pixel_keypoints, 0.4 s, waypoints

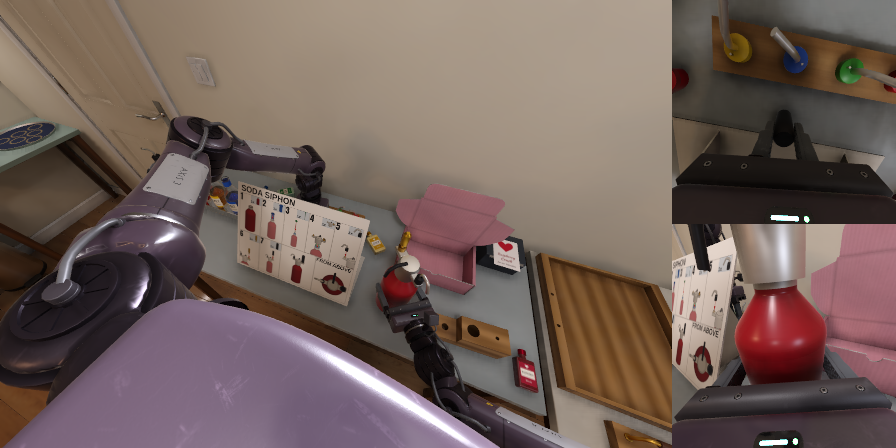R 173 174 647, -21 -66 73, 98 -17 13, 93. L -84 -8 855, 0 61 79, 97 20 -15, 27. Base. Camera 726, 0 -61 -79

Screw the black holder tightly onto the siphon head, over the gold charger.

R577649499542594500574584498 L475459484480493488474492484 B500500500
